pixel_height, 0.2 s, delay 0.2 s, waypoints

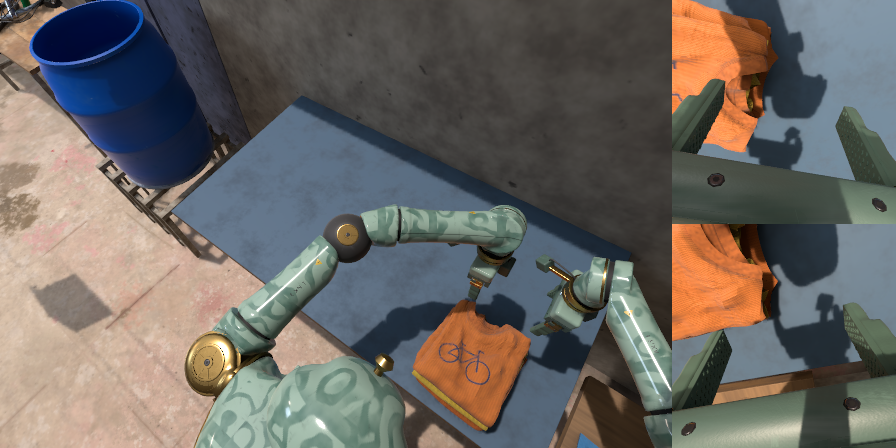R 396 828 259, -9 99 7, 60 0 80, 88. L 278 827 343, 7 100 -5, 60 0 80, 88. Base. Camera 1020, -7 85 52, 100 8 0

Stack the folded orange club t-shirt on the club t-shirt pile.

R545311197498501500500 L482277199500500501500 B500499500
